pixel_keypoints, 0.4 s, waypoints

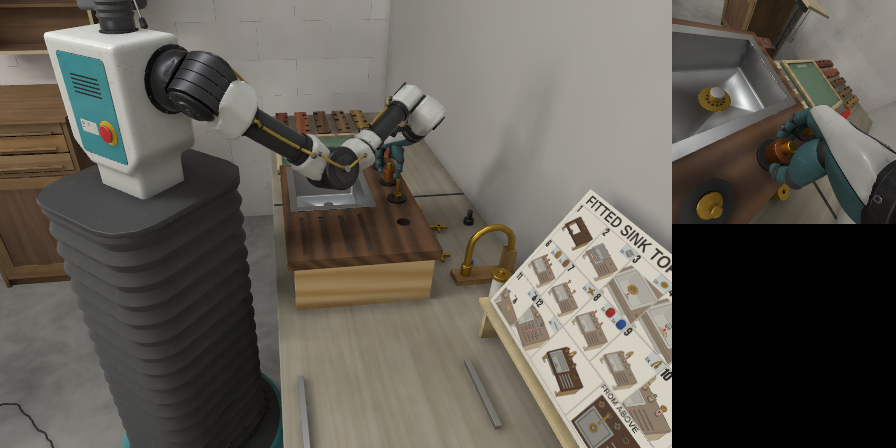R 153 -152 1358, -2 85 53, -61 -43 66, 36, tips 15 21 124, 24 72 125, 6 72 125, -10 40 66, -22 39 60. Base. Camera 786, 1 -84 -54

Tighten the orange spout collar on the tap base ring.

R556362501558425503546416499t500500500i500500500m500499500r500500500l500500500 B500500500
